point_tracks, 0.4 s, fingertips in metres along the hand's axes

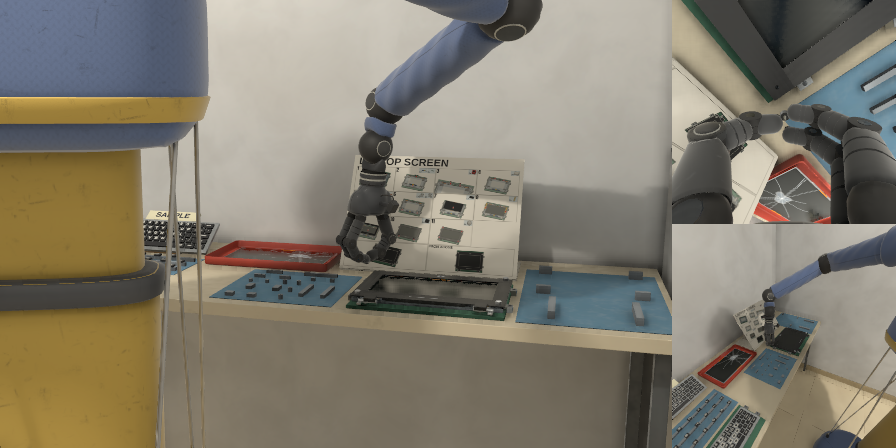R 69 84 1822, -8 98 21, -82 6 -57, 2, tips 0 -13 158, 15 13 160, -15 9 159. Base. Camera 442, 0 -98 -18
0: (369.2, 208.3, 1.797)
1: (368.6, 258.9, 1.828)
2: (361.0, 259.7, 1.816)
3 thumb: (0.000, -0.013, 0.158)
4 index: (0.015, 0.013, 0.160)
5 middle: (-0.015, 0.009, 0.159)
base: (0.000, 0.000, 0.000)

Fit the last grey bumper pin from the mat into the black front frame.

0: (373.9, 208.3, 1.789)
1: (374.0, 259.2, 1.819)
2: (365.9, 259.4, 1.813)
3 thumb: (0.000, -0.012, 0.158)
4 index: (0.015, 0.011, 0.159)
5 middle: (-0.015, 0.008, 0.159)
